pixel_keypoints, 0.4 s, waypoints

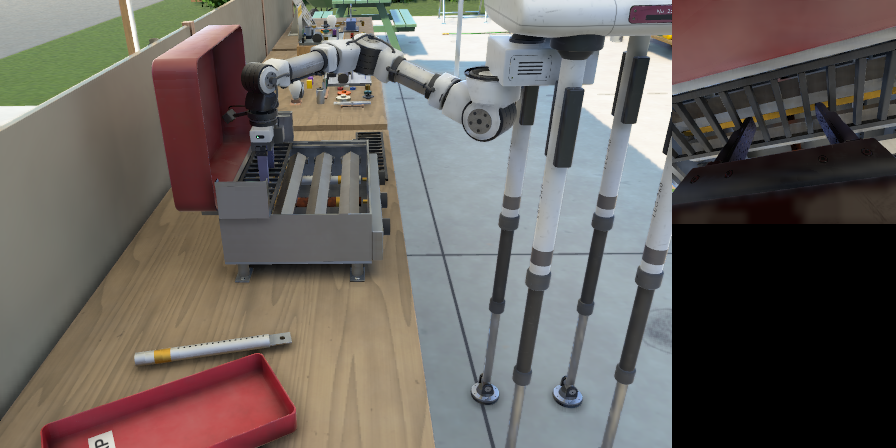R -164 -124 1373, 2 89 45, 4 -45 89, 83. Base. Camera 674, -3 -89 -45

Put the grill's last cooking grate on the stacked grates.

R427349500429431508433412493 B500500500
